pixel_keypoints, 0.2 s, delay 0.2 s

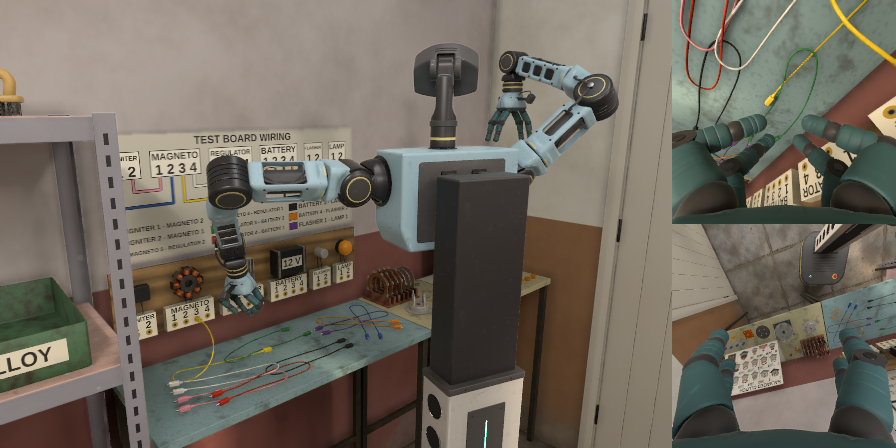R 540 -272 1507, 1 98 22, -93 9 -37, 112, tips 19 -66 131, 19 66 131, -19 66 131, -19 -66 131. L -258 255 1389, 10 89 45, -94 -7 34, 29, tips 19 23 109, 19 -23 109, -19 -18 131, -19 18 131. Base. Camera 692, -1 -98 -22

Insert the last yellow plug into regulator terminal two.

R674310500 L412596532416644531426653513t500501500i500499500m500500500r500501500 B500500500
